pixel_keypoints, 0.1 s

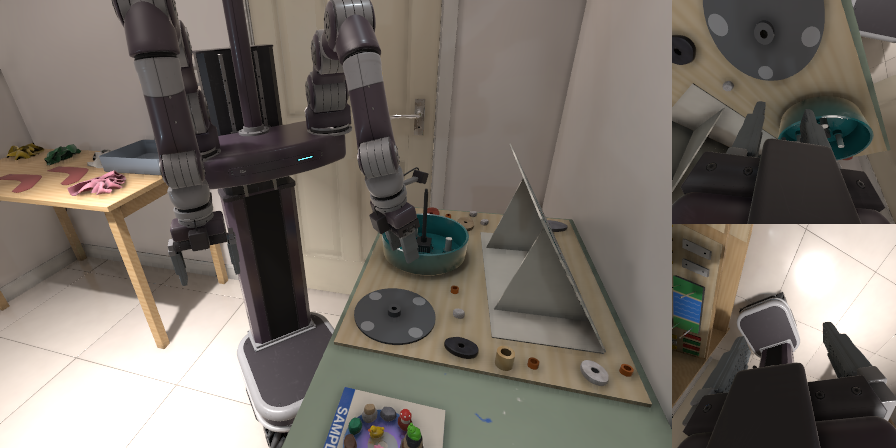R -258 98 773, 6 88 47, -95 19 -23, 94. L 144 54 800, 30 77 56, -43 -41 80, 46. Base. Camera 1367, -6 -88 -47

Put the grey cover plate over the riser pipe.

R361493500402561500346579500 L538505488557555482567581475 B500500500
